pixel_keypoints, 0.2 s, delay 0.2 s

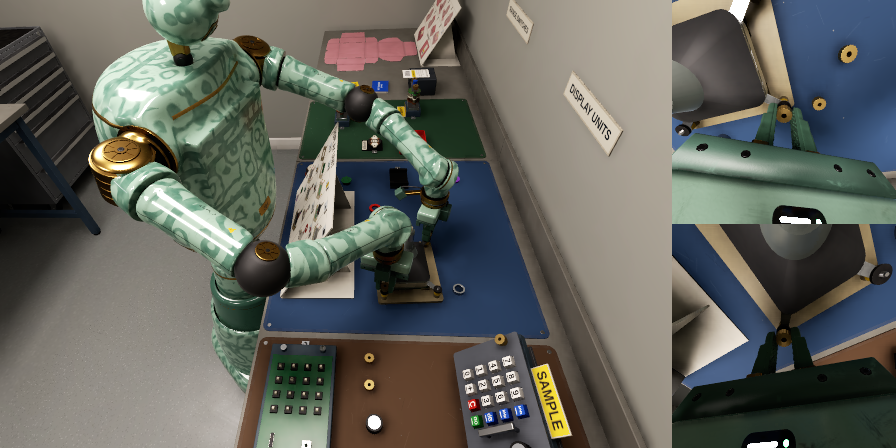R 120 151 945, 5 70 71, 94 22 -28, 20. L 251 26 1057, 5 69 72, 46 -66 60, 20. Base. Camera 848, -5 -70 -71

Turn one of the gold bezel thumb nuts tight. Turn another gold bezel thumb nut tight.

R550543500542581510554600491 L596464500597507495583517504 B500500500
